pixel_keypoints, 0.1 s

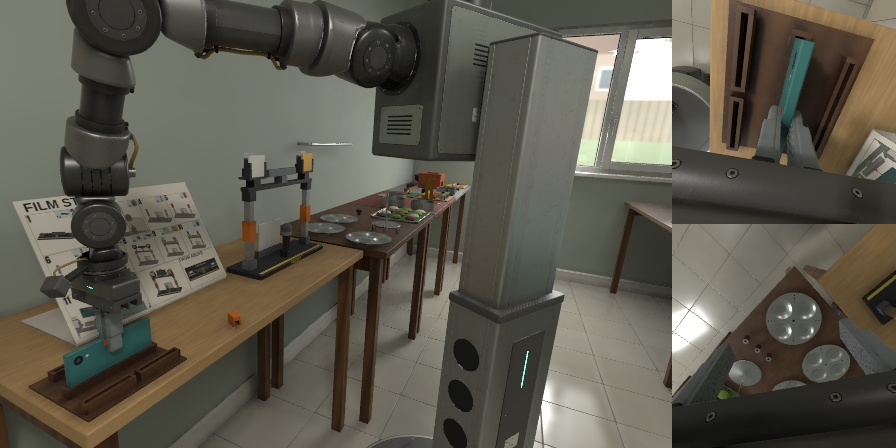R 219 -265 1367, -4 97 23, -85 8 -52, 110. L -380 199 633, -5 97 23, -90 -14 42, 8. Camera 417, 4 -97 -23

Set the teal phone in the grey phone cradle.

R561340500 L268561494272659492278664497
